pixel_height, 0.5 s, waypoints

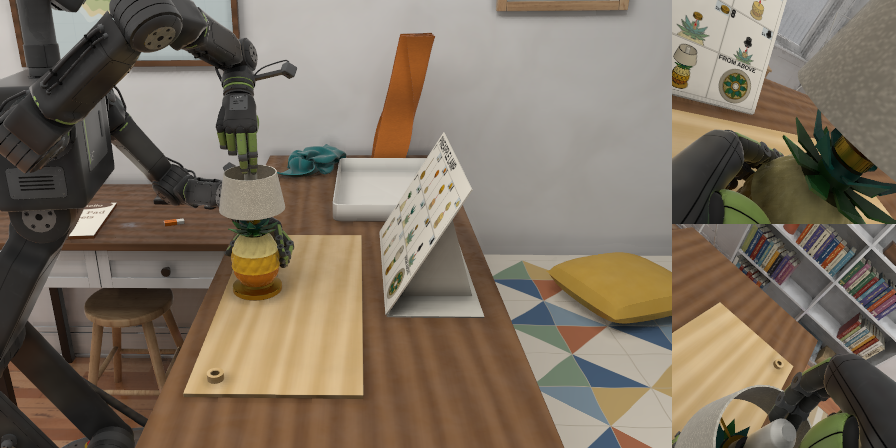R -173 369 1216, 1 100 -2, 8 -2 -100, 18, tips 13 29 124, 23 63 125, 6 62 124, -10 43 56, -22 42 51. L -171 560 1223, -14 34 -93, -99 0 15, 96, tips 16 10 124, 21 -104 125, 4 -101 125, -12 -100 122, -28 -98 106. Base. Camera 650, 0 38 93, 100 1 0

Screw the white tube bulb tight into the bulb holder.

R249165279501633502485t503513497i500495499m500497498r500499500l501499500 L255253088500500500487t497487503i500508502m501504500r501500500l500500500 B500500500
